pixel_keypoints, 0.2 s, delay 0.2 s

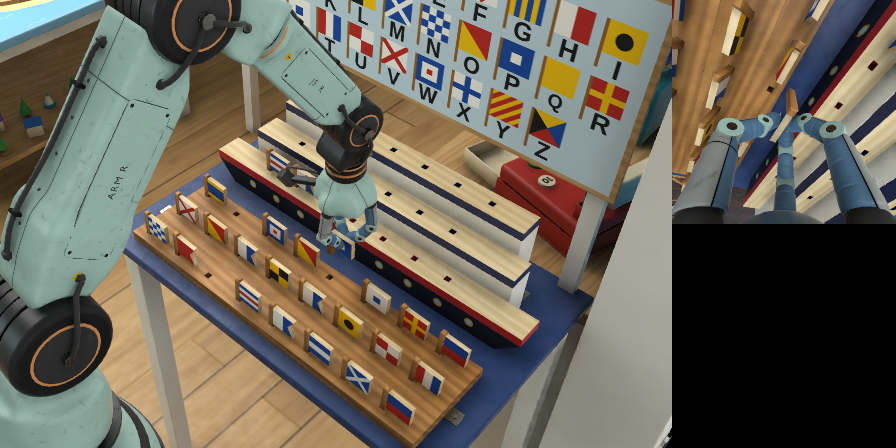R 13 21 1241, -1 66 75, 67 -56 50, 3, tips 0 -13 145, 6 6 143, -5 6 143. Base. Camera 1733, 2 -72 -69

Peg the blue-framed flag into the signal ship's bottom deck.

R502370541495460536507447537t500519490i483487486m516488487 B500500500
